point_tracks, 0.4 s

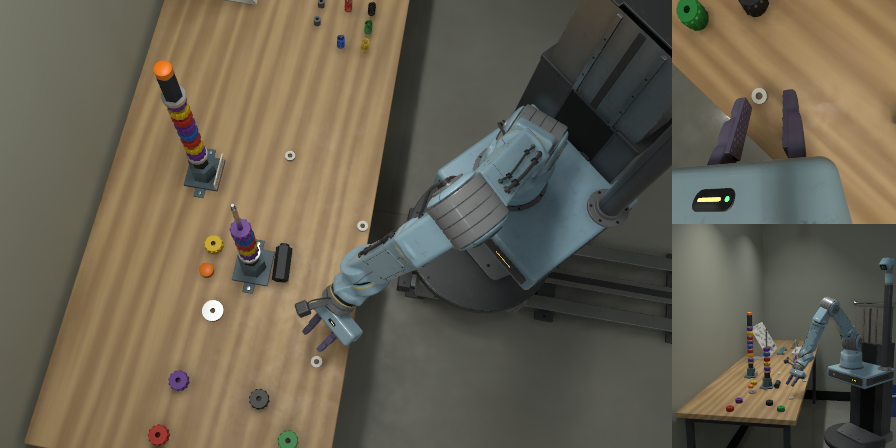R -52 218 1433, -57 67 47, -64 -72 27, 34. Base. Camera 2211, 1 -34 -94
0: (343.4, 293.0, 1.377)
1: (317.8, 340.3, 1.426)
2: (301.1, 319.9, 1.440)
base: (0.000, 0.000, 0.000)

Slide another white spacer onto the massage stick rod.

0: (347.3, 310.2, 1.402)
1: (323.8, 357.3, 1.450)
2: (306.3, 337.8, 1.464)
